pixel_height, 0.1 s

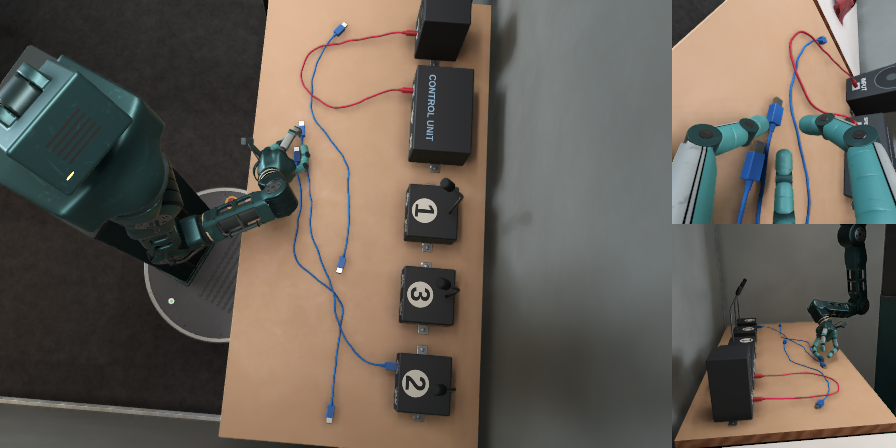R -103 1440 516, 36 53 77, 90 -43 -13, 37, tips 0 -26 153, 23 13 152, -23 13 153. Base. Camera 1487, 0 98 21, 100 0 0

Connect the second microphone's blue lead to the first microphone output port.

R294139040500498501501t500501499i500500500m500500500
